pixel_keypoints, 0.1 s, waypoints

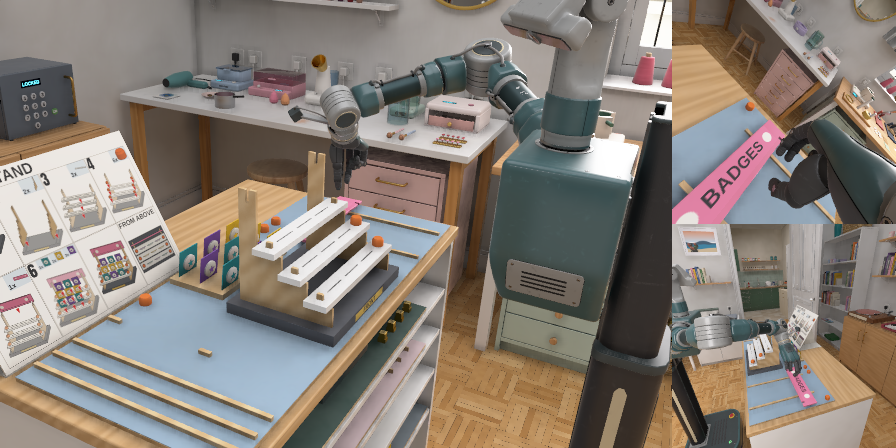R 12 -101 1485, -4 92 40, 24 -38 89, 31, tips 15 24 124, 24 70 125, 6 70 125, -10 40 66, -21 39 59. Base. Camera 624, 4 -91 -40

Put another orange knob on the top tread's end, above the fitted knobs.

R494360546489437545497425547t500500500i500500500m500500500r500501499l500500500 B499501500
